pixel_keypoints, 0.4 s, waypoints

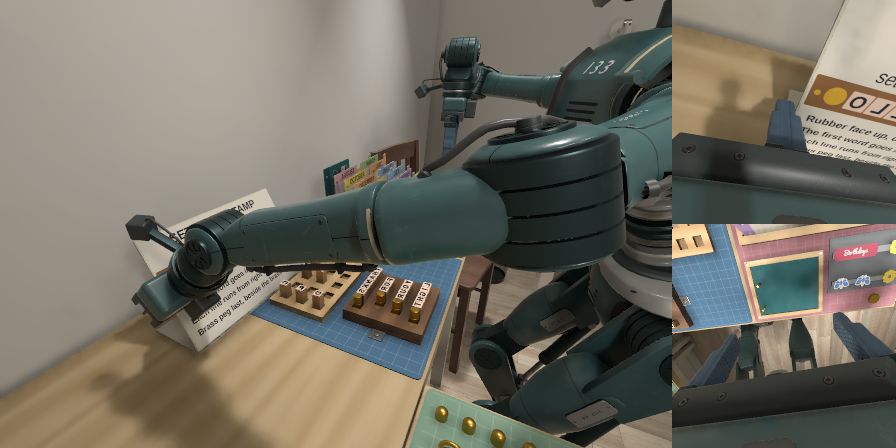R 275 -179 786, 1 91 40, 38 -38 84, 110. L -256 128 482, -62 52 59, 46 -36 81, 0. Base. Camera 387, -1 -91 -40

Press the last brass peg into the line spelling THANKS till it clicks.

L378556566354601559342613554 B500500500
